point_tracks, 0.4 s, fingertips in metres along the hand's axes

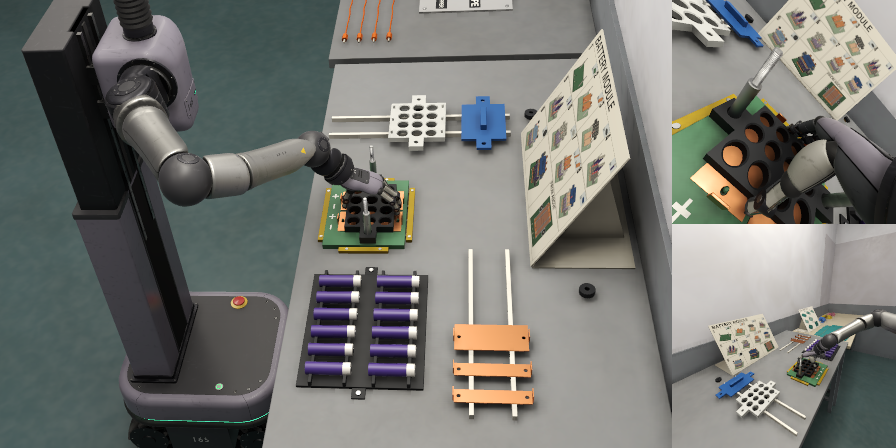R 74 -40 1885, 12 66 74, 99 -2 -15, 81, tips 12 -15 101, 17 94 102, 3 91 105, -11 92 102. Base. Camera 1263, -9 -74 -67
0: (364.9, 162.3, 1.796)
1: (346.5, 204.2, 1.893)
2: (395.3, 203.0, 1.878)
3 thumb: (0.012, -0.015, 0.101)
4 index: (0.017, 0.094, 0.102)
5 middle: (0.003, 0.091, 0.105)
6 ring: (-0.011, 0.092, 0.102)
base: (0.000, 0.000, 0.000)

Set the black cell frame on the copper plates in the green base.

0: (365.1, 161.9, 1.795)
1: (346.3, 203.7, 1.892)
2: (395.0, 202.8, 1.877)
3 thumb: (0.012, -0.012, 0.102)
4 index: (0.017, 0.091, 0.103)
5 middle: (0.004, 0.089, 0.105)
6 ring: (-0.011, 0.091, 0.103)
